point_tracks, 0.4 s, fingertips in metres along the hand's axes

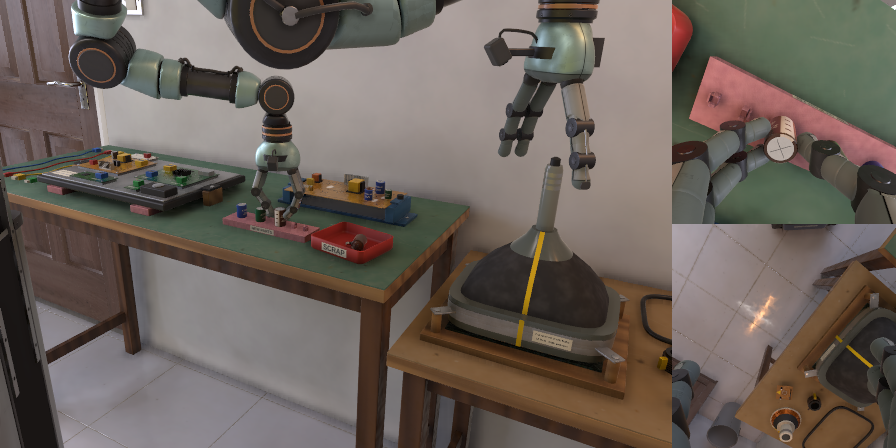R 240 -76 616, -2 94 35, -17 -34 92, 126, tips 0 -75 146, 12 74 147, -12 74 147. L -119 -30 1113, -2 94 35, -100 -5 7, 18, tips 0 17 146, 12 -18 147, -12 -17 147. Base. Camera 408, 2 -94 -35
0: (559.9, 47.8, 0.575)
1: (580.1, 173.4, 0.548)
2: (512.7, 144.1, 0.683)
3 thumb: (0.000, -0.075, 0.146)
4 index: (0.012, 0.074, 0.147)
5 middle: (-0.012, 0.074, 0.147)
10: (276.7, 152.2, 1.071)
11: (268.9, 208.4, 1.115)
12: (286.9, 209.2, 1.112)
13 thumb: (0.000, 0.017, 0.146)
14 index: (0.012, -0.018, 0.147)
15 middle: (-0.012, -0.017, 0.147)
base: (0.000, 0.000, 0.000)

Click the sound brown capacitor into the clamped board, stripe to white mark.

0: (560.1, 48.0, 0.575)
1: (580.4, 173.5, 0.548)
2: (513.0, 144.2, 0.684)
10: (276.8, 152.4, 1.071)
11: (273.2, 208.7, 1.114)
12: (282.7, 209.1, 1.112)
13 thumb: (0.000, -0.017, 0.126)
14 index: (0.012, 0.009, 0.134)
15 middle: (-0.012, 0.009, 0.134)
